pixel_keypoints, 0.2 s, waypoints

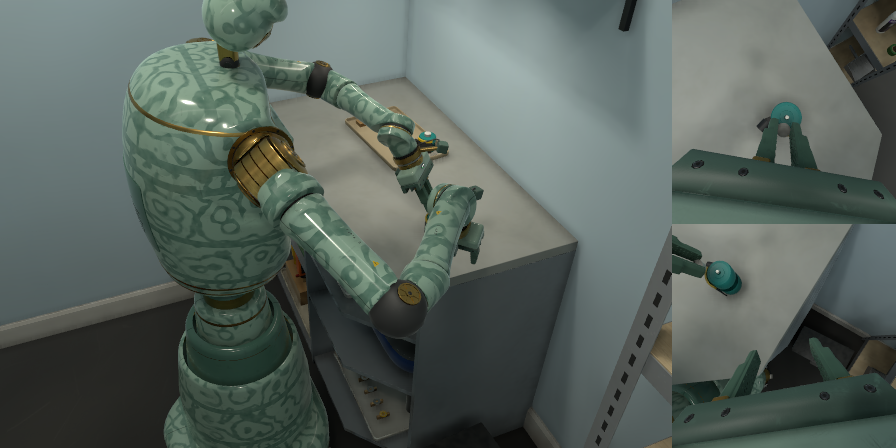R 261 63 1367, 20 47 86, 90 25 -35, 69. L 233 -49 1541, 45 79 41, -39 59 -71, 17. Base. Camera 1790, -2 -78 -63

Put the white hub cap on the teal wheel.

R616503500 L574409498592473502594467494 B500500500
